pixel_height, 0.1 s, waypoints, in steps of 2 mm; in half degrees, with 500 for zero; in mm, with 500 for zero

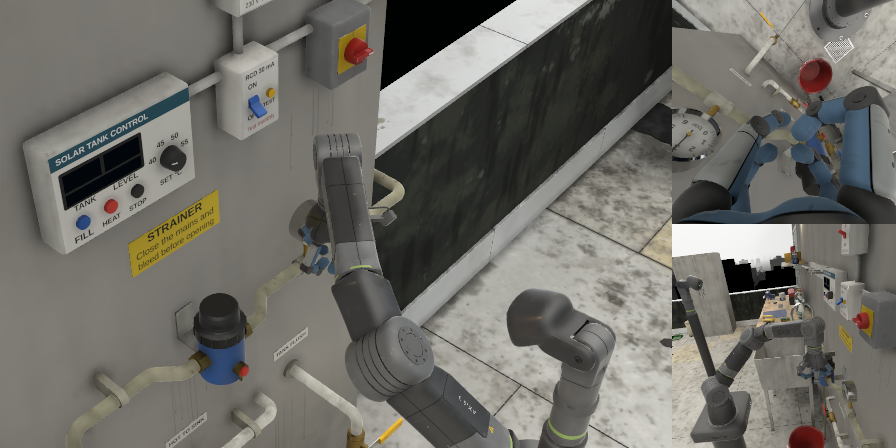R 35 1210 1299, 0 100 0, -66 0 -75, 6, tips 0 0 146, 21 0 109, 0 22 110, -22 0 110. Camera 2304, 2 65 76, 100 -3 0

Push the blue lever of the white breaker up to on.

R332265551505499502501t500499500i502500499m500501499r499500499
